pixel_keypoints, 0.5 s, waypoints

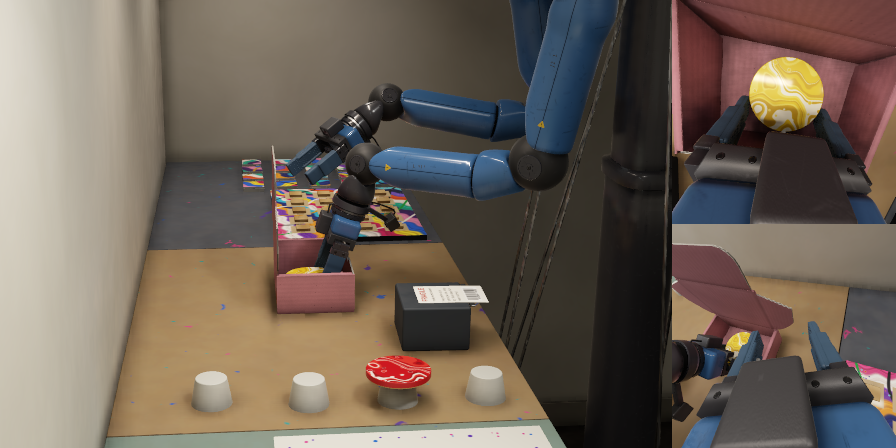R -63 -102 2112, -74 63 -25, -50 -26 83, 66. L -21 94 2006, -34 91 25, -8 -29 95, 94. Base. Camera 717, 0 -96 -30

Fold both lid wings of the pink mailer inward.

R512364500 L522436471493510473496540472
